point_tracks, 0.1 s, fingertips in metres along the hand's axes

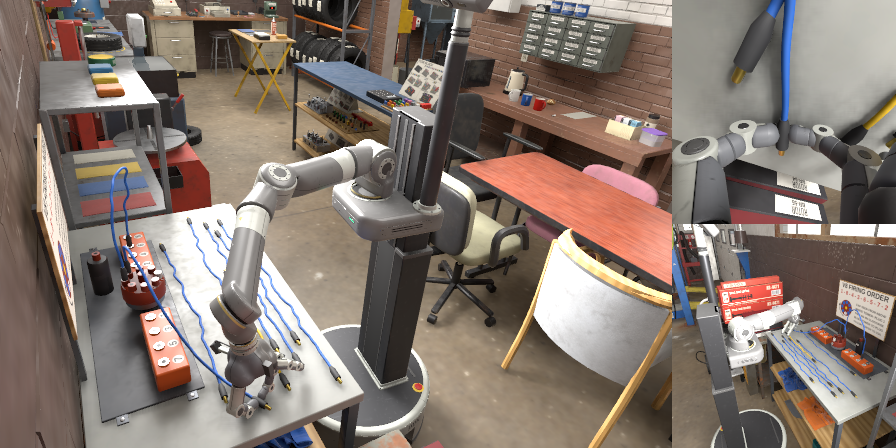R -179 412 1064, 8 87 49, 52 -46 72, 8, tips 0 -17 156, 30 126 155, 0 14 159, -30 125 156. Base. Camera 904, 7 -86 -50
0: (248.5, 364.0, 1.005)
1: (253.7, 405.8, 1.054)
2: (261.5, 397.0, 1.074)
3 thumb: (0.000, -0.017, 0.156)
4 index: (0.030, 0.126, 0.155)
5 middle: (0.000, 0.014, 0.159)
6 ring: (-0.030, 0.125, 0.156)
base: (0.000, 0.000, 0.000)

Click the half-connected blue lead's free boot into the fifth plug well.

0: (248.9, 364.9, 1.006)
1: (255.2, 405.4, 1.057)
2: (260.8, 399.0, 1.072)
3 thumb: (0.000, -0.003, 0.149)
4 index: (0.030, 0.126, 0.156)
5 middle: (0.000, -0.010, 0.145)
6 ring: (-0.030, 0.126, 0.156)
